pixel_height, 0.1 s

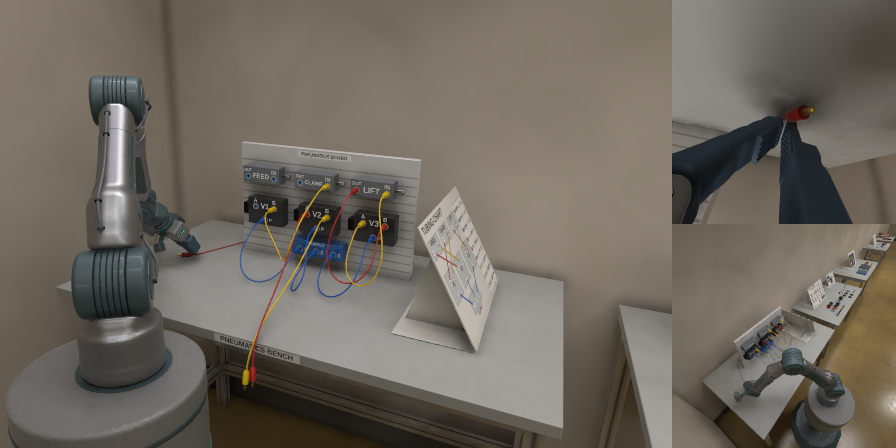R -431 571 1458, 38 74 56, -82 -1 57, 4. Base. Camera 593, 1 31 95, 100 -3 0

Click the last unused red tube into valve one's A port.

R191248022500501500503 B500500500
